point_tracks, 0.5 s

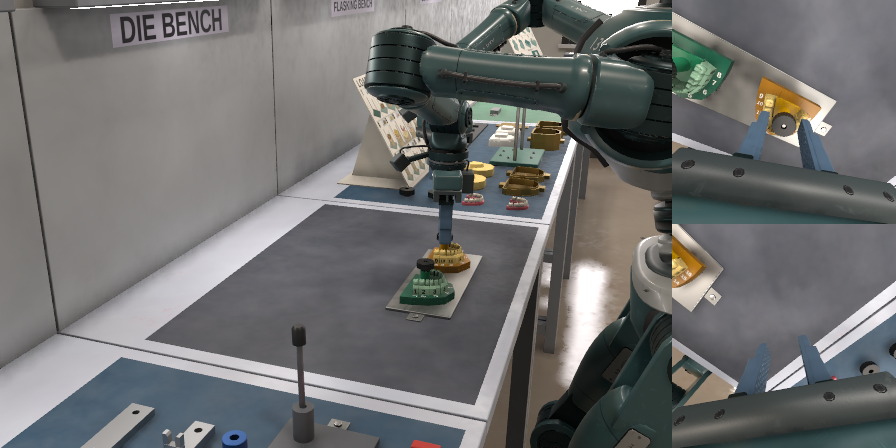R 214 -98 1438, 1 94 33, -61 -25 75, 36. L 193 16 1262, 1 95 33, 12 -33 94, 36. Base. Camera 1355, -1 -95 -33
0: (443.5, 115.2, 1.398)
1: (451.1, 177.3, 1.417)
2: (431.0, 171.6, 1.458)
10: (446.3, 166.0, 1.222)
11: (443.4, 226.6, 1.288)
12: (444.2, 237.3, 1.235)
base: (0.000, 0.000, 0.000)

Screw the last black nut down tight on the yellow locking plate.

0: (443.6, 115.2, 1.398)
1: (451.2, 177.2, 1.417)
2: (431.1, 171.6, 1.458)
10: (438.6, 134.8, 1.169)
11: (433.5, 198.4, 1.242)
12: (439.0, 211.0, 1.176)
